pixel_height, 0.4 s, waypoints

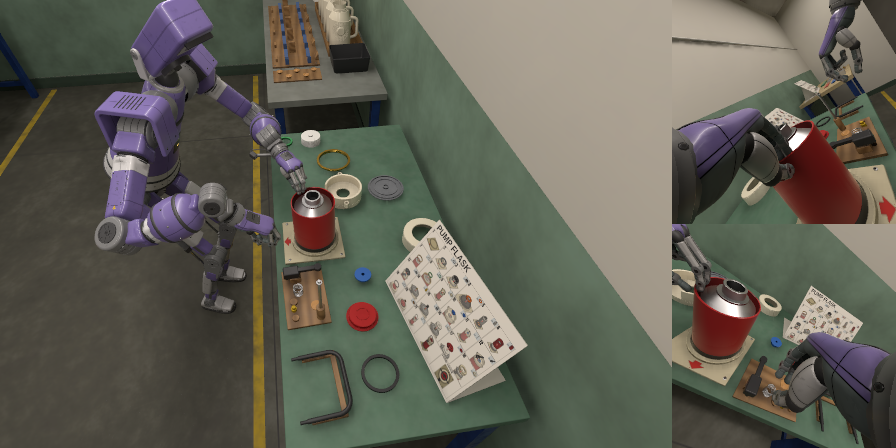R -212 890 725, 1 100 0, 100 -1 6, 18, tips 15 31 124, 24 63 126, 6 63 125, -10 41 66. L -130 918 979, 35 84 -42, -51 54 67, 11, tips 15 -35 124, 23 -61 125, 7 -61 125, -10 -43 57. Base. Camera 1122, 0 75 67, 100 0 0

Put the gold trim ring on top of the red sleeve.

R264240232r500500500 L299177225504492503513t500507501i500495500m500494500r500503509 B500500500
